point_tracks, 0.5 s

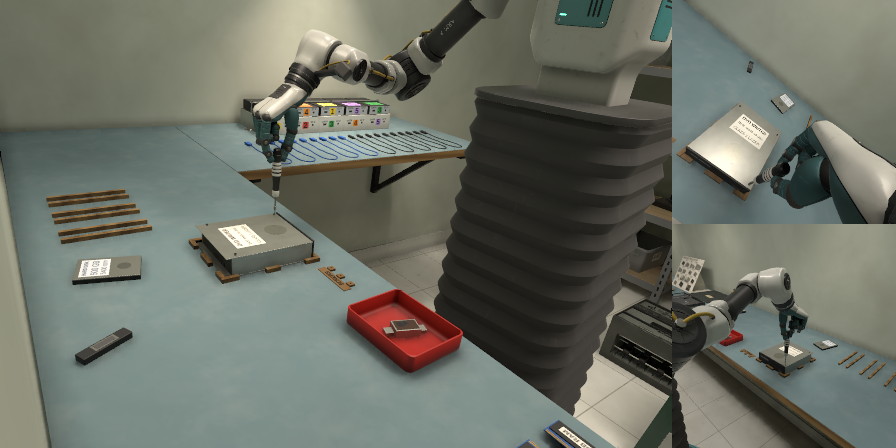R -118 -134 943, -7 93 36, -78 18 -61, 5, tips 15 32 124, 16 60 125, 6 44 66, -10 40 59, -20 38 54. Base. Camera 1226, 9 -91 -40
0: (276.8, 91.9, 0.900)
1: (280.4, 154.1, 0.950)
2: (269.7, 155.2, 0.936)
3: (0.015, 0.032, 0.124)
4: (0.016, 0.060, 0.125)
5: (0.006, 0.044, 0.066)
6: (-0.010, 0.040, 0.059)
7: (-0.020, 0.038, 0.054)
base: (0.000, 0.000, 0.000)

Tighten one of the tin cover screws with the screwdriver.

0: (281.1, 92.8, 0.900)
1: (280.9, 156.2, 0.941)
2: (271.9, 154.2, 0.947)
3: (0.017, 0.043, 0.121)
4: (0.017, 0.050, 0.122)
7: (-0.019, 0.039, 0.054)
